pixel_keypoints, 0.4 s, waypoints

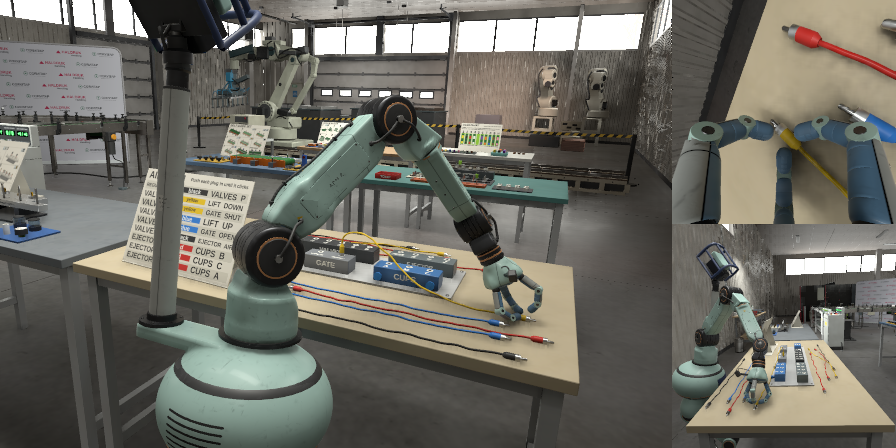R 454 220 1155, 48 87 -5, -74 44 51, 26, tips 0 -21 132, 18 10 132, -18 11 132. Base. Camera 510, 3 -97 -25

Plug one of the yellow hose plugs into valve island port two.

R660574502696634500675645503t500500500i501500500m499500500 B500500500
